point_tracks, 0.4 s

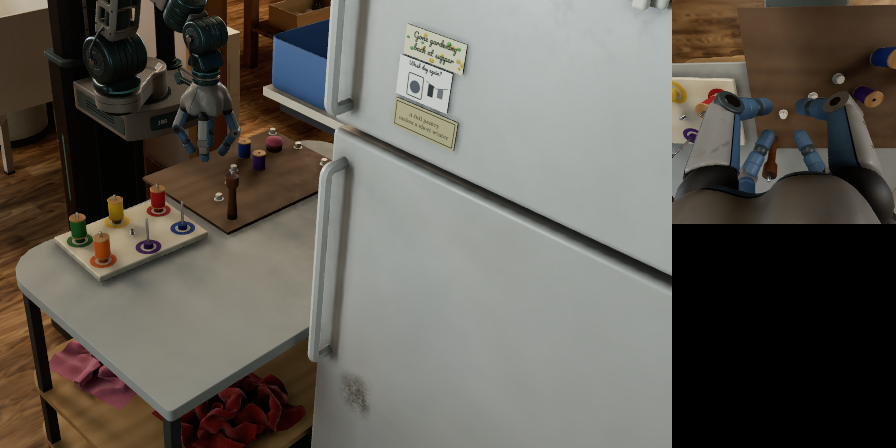R -289 -171 1839, -7 84 53, 100 6 5, 47, tips 0 -33 157, 33 0 157, 0 33 157, -33 0 158. Camera 988, 7 -84 -54
0: (205.2, 96.9, 1.776)
1: (190.6, 145.7, 1.838)
2: (221.0, 147.5, 1.841)
3: (0.000, -0.033, 0.157)
4: (0.033, 0.000, 0.157)
5: (0.000, 0.033, 0.157)
6: (-0.033, 0.000, 0.158)

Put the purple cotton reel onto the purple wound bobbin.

0: (240.1, 88.3, 1.847)
1: (225.2, 135.4, 1.911)
2: (254.4, 137.2, 1.913)
3: (0.000, -0.034, 0.157)
